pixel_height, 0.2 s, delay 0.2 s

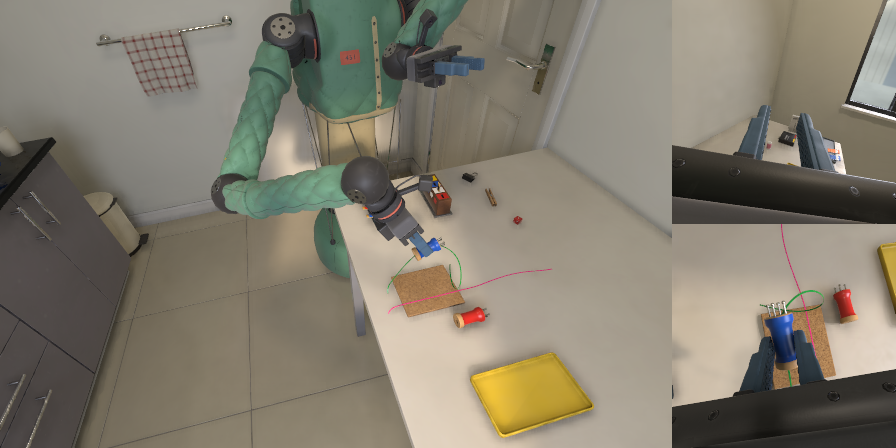R 134 539 490, 56 83 -7, 21 -22 -95, 23. L 233 242 671, 51 -16 -85, -86 0 -52, 30. Camera 647, -7 68 73, 100 10 0

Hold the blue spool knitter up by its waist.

R425260065487508527477 L469066405500500500500
